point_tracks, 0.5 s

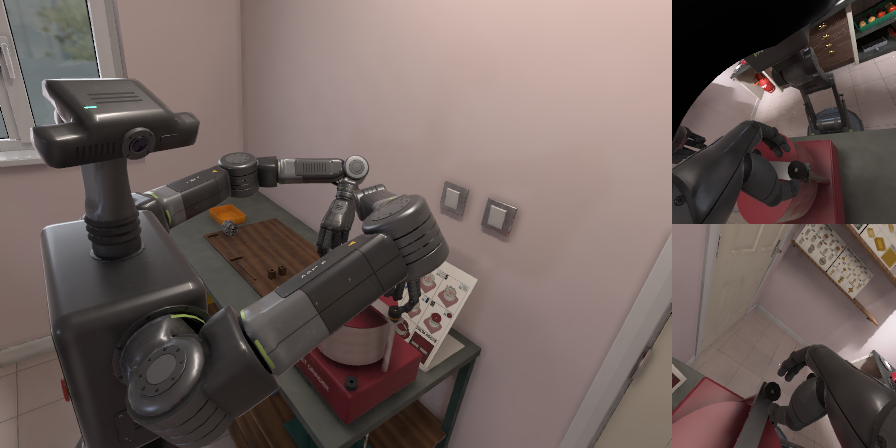R 135 166 833, -8 90 43, 60 39 -70, 41, tips 15 19 124, 23 74 125, 6 74 125, -10 40 66, -22 39 59. L -18 68 1006, -9 90 43, 36 -37 86, 41, tips 15 -19 124, 24 -75 126, 7 -75 125, -10 -40 66, -22 -39 60. Base. Camera 812, 8 -90 -43
0: (404.8, 250.9, 0.781)
1: (386.4, 290.8, 0.854)
2: (405.9, 305.2, 0.812)
3: (0.015, 0.019, 0.124)
4: (0.023, 0.074, 0.125)
5: (0.006, 0.074, 0.125)
6: (-0.010, 0.040, 0.066)
7: (-0.022, 0.039, 0.059)
10: (332.1, 207.2, 0.955)
11: (332.5, 243.5, 1.032)
12: (323.9, 253.2, 0.980)
13: (0.015, -0.019, 0.124)
14: (0.024, -0.075, 0.126)
15: (0.007, -0.075, 0.125)
16: (-0.010, -0.040, 0.066)
17: (-0.022, -0.039, 0.060)
base: (0.000, 0.000, 0.000)

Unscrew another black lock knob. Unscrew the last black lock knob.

0: (403.4, 258.4, 0.789)
1: (385.3, 297.2, 0.862)
2: (404.5, 311.9, 0.819)
4: (0.024, 0.074, 0.125)
5: (0.007, 0.074, 0.125)
6: (-0.010, 0.041, 0.066)
7: (-0.021, 0.039, 0.059)
10: (331.2, 213.5, 0.965)
11: (332.1, 249.0, 1.042)
12: (323.4, 259.0, 0.990)
14: (0.024, -0.074, 0.126)
16: (-0.010, -0.040, 0.067)
17: (-0.021, -0.040, 0.060)
